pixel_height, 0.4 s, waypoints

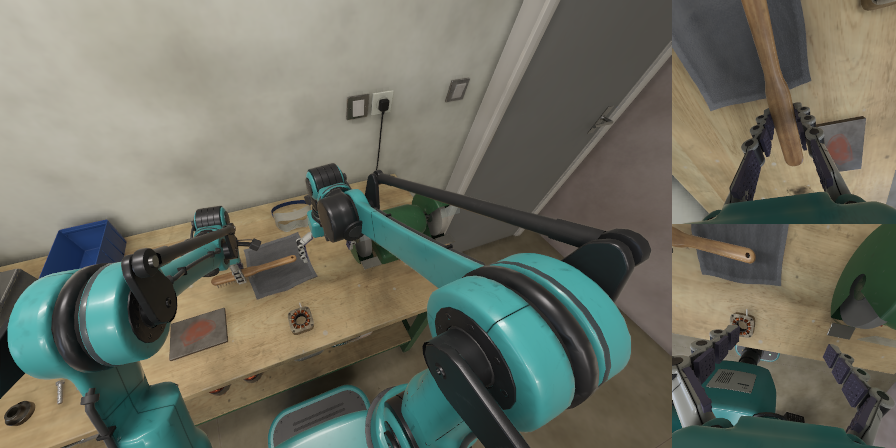R -22 617 424, 0 100 0, 94 0 33, 116. L -300 745 433, 0 100 1, 33 1 -94, 28. Camera 837, 0 76 65, 100 0 0

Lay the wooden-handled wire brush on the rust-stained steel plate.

R327252219500500500500 L199314086499500500490
